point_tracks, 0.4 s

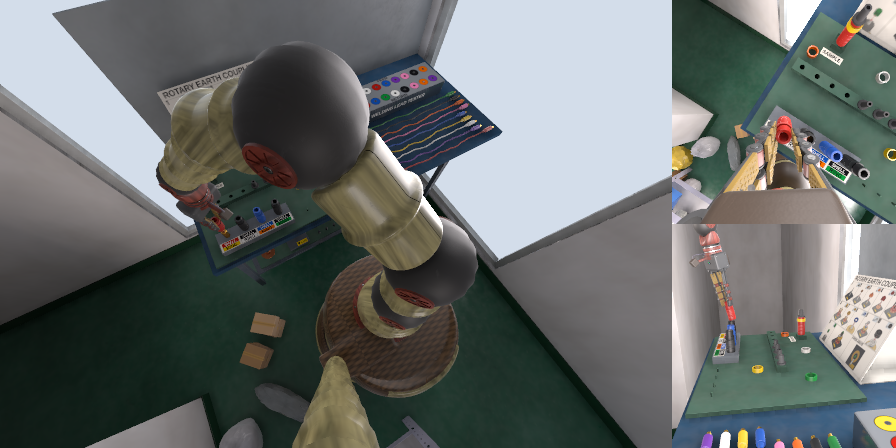R -369 -12 768, -20 32 93, 44 -82 37, 23. Camera 1736, 0 -42 -91
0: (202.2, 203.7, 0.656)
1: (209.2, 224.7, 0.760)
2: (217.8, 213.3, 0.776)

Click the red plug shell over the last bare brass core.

0: (208.3, 208.4, 0.682)
1: (214.4, 227.2, 0.786)
2: (221.0, 218.5, 0.799)
